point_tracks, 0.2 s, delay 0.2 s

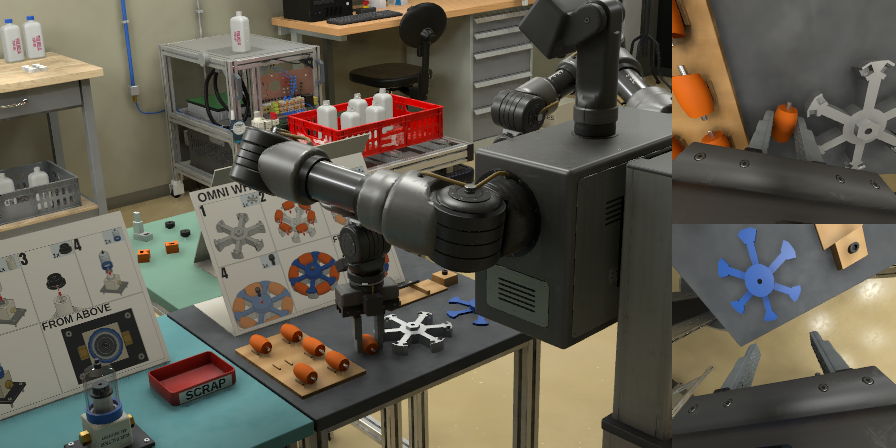R 365 48 1985, 5 94 34, -34 -31 89, 70. L 61 225 1824, 4 94 35, 95 -14 26, 29. Base. Camera 1697, -5 -94 -34
0: (514.2, 191.0, 1.944)
1: (524.6, 254.0, 1.945)
2: (502.5, 239.5, 2.025)
10: (365.7, 284.0, 1.782)
11: (379.9, 340.1, 1.830)
12: (355.3, 344.6, 1.817)
base: (0.000, 0.000, 0.000)

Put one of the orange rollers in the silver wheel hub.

0: (514.2, 190.9, 1.944)
1: (524.6, 253.9, 1.945)
2: (502.5, 239.4, 2.025)
10: (365.8, 278.5, 1.779)
11: (378.0, 335.2, 1.826)
12: (357.5, 338.9, 1.815)
